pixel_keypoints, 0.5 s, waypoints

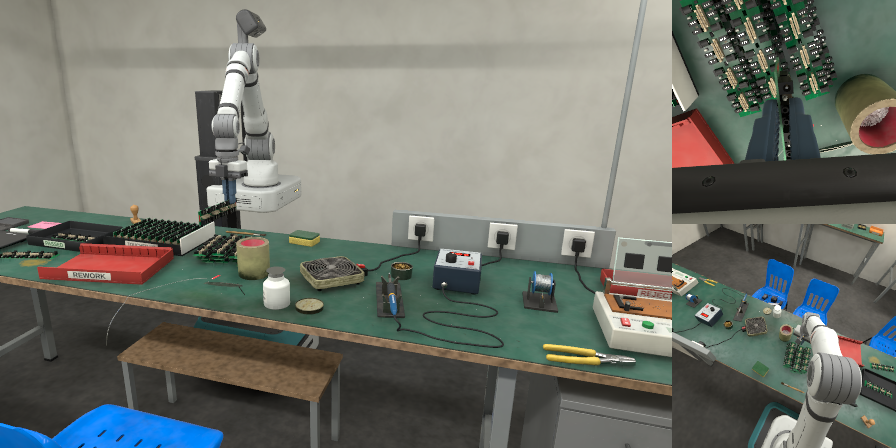R -332 -78 1506, -1 96 28, 92 11 -36, 8. Base. Camera 569, 0 -95 -30

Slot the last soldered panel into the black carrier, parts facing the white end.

R392405500391461499397462501 B433500496
